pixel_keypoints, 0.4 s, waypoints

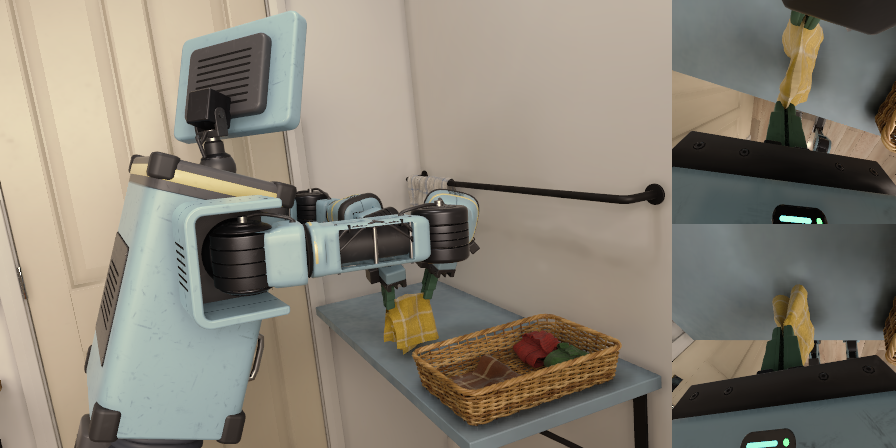R 219 166 1299, -15 91 38, 33 41 -85, 2. L 124 185 1266, 12 87 48, 35 42 -84, 2. Base. Camera 1352, -13 -98 -17

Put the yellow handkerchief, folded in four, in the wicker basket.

R601535497588596498590602502 L549551496553616502551611497 B500500500
